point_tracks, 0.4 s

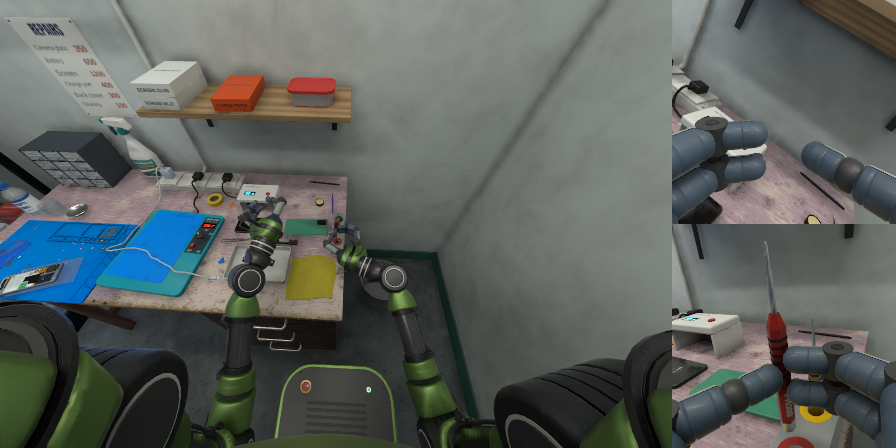R 1 13 722, -41 -72 56, 91 -32 25, 1, tips 0 -10 129, 12 8 130, -12 8 131. L -212 -68 651, -28 -74 61, 86 -47 -18, 20, tips 0 19 130, 12 -18 131, -12 -18 131. Base. Head 2 52. Camera 1328, 0 -62 -78
0: (352.1, 257.1, 0.655)
1: (332.5, 228.1, 0.720)
2: (338.4, 226.0, 0.725)
3: (0.000, -0.010, 0.129)
4: (0.012, 0.008, 0.130)
5: (-0.012, 0.008, 0.131)
10: (265.7, 230.9, 0.578)
11: (267.6, 196.1, 0.648)
12: (256.5, 202.8, 0.655)
13: (0.000, 0.019, 0.130)
14: (0.012, -0.018, 0.131)
15: (-0.012, -0.018, 0.131)
base: (0.000, 0.000, 0.000)
head: (0.042, 0.900)

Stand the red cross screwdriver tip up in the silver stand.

0: (351.8, 257.0, 0.659)
1: (332.4, 228.5, 0.725)
2: (338.0, 226.5, 0.730)
3: (0.000, -0.006, 0.128)
4: (0.012, 0.006, 0.128)
5: (-0.012, 0.006, 0.129)
13: (0.000, 0.020, 0.130)
base: (0.000, 0.000, -0.001)
head: (0.039, 0.900)
